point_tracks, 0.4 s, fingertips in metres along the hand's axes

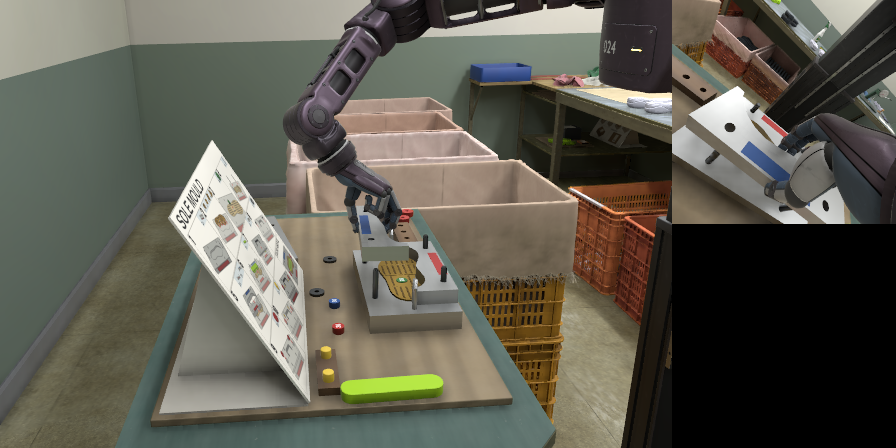R 57 3 1025, 1 94 34, 100 -2 1, 33, tips 11 17 104, 19 61 105, 4 64 105, -9 36 47, -18 35 43. Base. Camera 483, -2 -94 -34
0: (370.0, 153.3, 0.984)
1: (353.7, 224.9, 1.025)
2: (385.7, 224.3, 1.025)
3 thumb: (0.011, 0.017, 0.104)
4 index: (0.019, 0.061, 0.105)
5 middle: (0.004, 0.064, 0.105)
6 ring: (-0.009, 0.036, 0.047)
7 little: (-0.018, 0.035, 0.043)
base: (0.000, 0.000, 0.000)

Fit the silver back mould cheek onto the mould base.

0: (371.3, 161.7, 0.982)
1: (359.5, 233.4, 1.021)
2: (382.4, 232.4, 1.024)
3 thumb: (0.016, 0.055, 0.088)
4 index: (0.017, 0.040, 0.099)
5 middle: (0.004, 0.044, 0.098)
6 ring: (-0.009, 0.035, 0.047)
7 little: (-0.018, 0.034, 0.044)
